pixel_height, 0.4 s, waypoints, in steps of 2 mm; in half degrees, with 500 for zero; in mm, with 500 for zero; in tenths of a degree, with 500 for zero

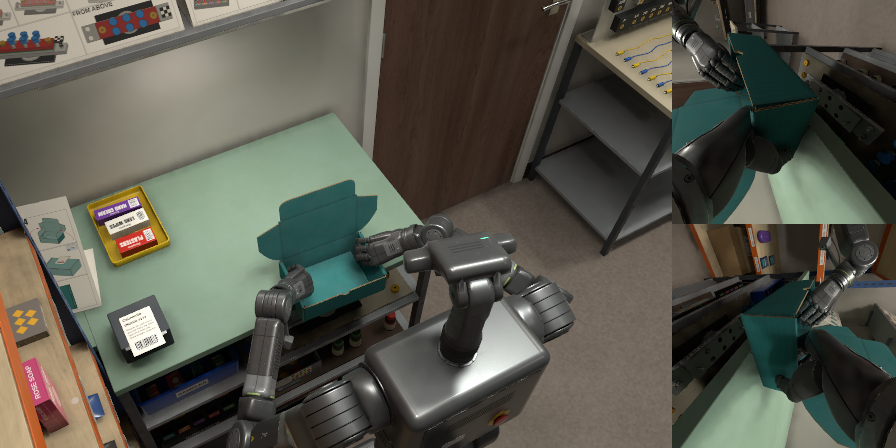R 106 1457 1060, -44 70 57, -80 -2 -59, 13, tips 14 35 122, 23 66 126, 5 60 123, -12 60 122, -27 62 109. L -97 1478 967, -39 69 62, -89 -11 -44, 3, tips 15 -38 124, 21 -56 125, 4 -56 124, -12 -54 120, -27 -55 109. Base. Camera 2360, 1 78 62, 100 -2 0

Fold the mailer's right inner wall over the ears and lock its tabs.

R366252451495490506487t498532484i497471487m500493497r500500500l500501500 L288286438499500500497t507461477i498522488m501506497r501505498l500500500 B500500500
